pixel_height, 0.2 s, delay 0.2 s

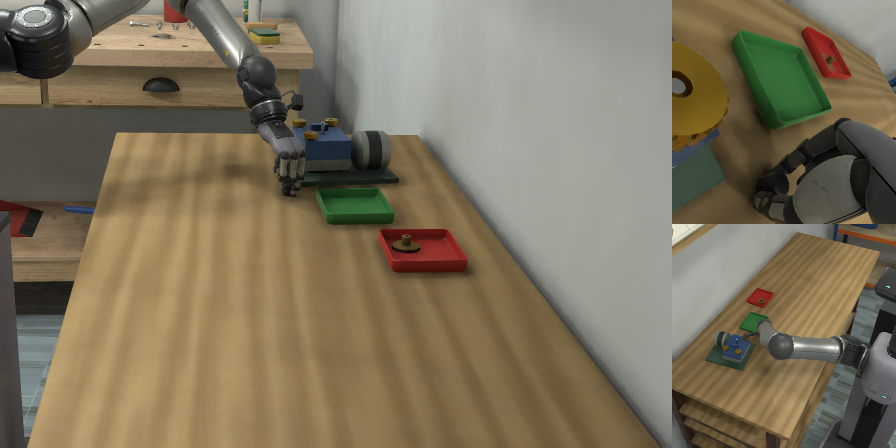R -57 536 1652, 0 100 0, 55 0 -83, 6, tips 13 26 104, 13 53 106, 5 37 57, -8 34 51. Base. Camera 549, 1 34 94, 100 -4 0

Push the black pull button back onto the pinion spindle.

R289182021500500500494t500508498i501493498m500500497r500501497
